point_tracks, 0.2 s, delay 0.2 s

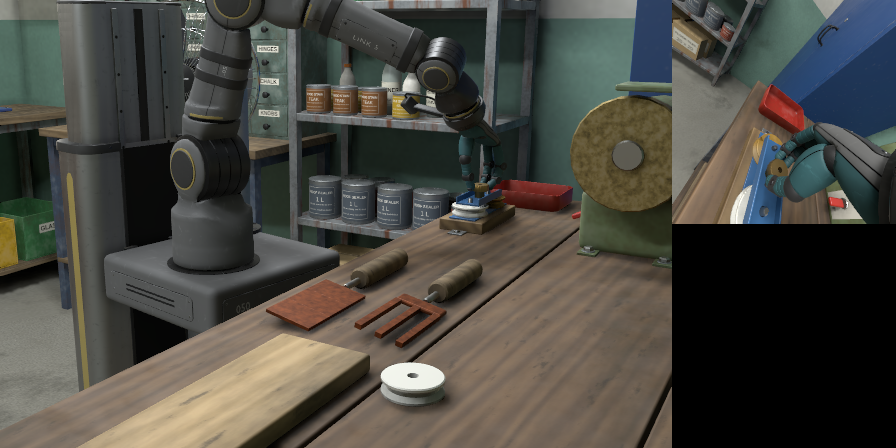R 229 -66 1270, -1 97 24, 80 -13 58, 20, tips 13 24 104, 18 56 105, 3 57 105. Base. Camera 312, 0 -97 -25
0: (481.5, 106.9, 1.242)
1: (468.6, 183.3, 1.258)
2: (486.1, 180.7, 1.282)
3: (0.013, 0.024, 0.104)
4: (0.018, 0.056, 0.105)
5: (0.003, 0.057, 0.105)
base: (0.000, 0.000, 0.000)

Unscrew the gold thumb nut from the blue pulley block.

0: (481.0, 106.6, 1.240)
1: (479.7, 183.3, 1.256)
2: (476.4, 180.3, 1.281)
3: (0.014, 0.037, 0.100)
4: (0.017, 0.047, 0.103)
5: (0.003, 0.051, 0.103)
